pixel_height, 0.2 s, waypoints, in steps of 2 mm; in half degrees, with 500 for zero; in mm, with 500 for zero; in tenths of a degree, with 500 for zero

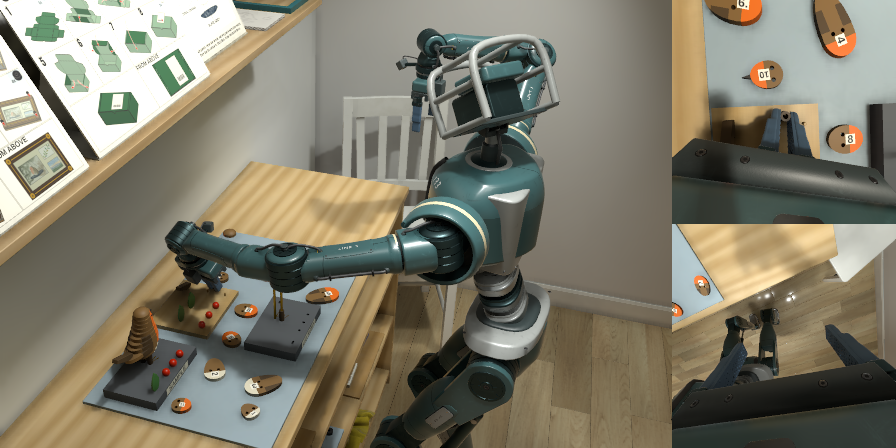R 253 792 1812, 0 100 0, 45 0 89, 110. L -280 1087 1453, 23 90 37, 85 0 -53, 11. Base. Camera 1979, 1 53 85, 100 -2 0

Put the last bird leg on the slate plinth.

L214277457500503500490 B500500500
